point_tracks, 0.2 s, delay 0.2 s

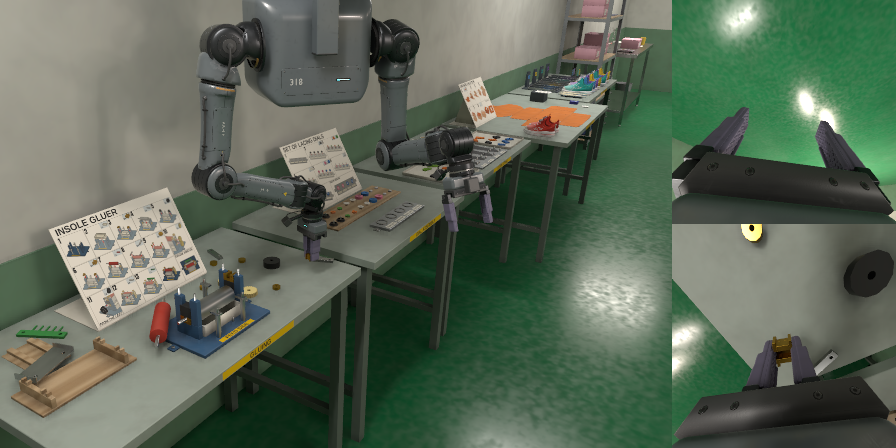R -78 99 1941, -2 92 39, -63 -31 71, 23. L 345 -4 1549, 20 98 10, 92 -22 33, 94. Base. Camera 908, 2 -92 -38
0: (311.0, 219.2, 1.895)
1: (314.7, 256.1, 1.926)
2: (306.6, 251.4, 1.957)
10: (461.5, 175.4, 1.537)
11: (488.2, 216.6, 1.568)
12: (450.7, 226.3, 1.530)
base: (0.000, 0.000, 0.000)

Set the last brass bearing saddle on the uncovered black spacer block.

0: (311.1, 219.0, 1.894)
1: (313.6, 255.2, 1.930)
2: (307.9, 251.9, 1.951)
base: (0.002, 0.001, -0.182)
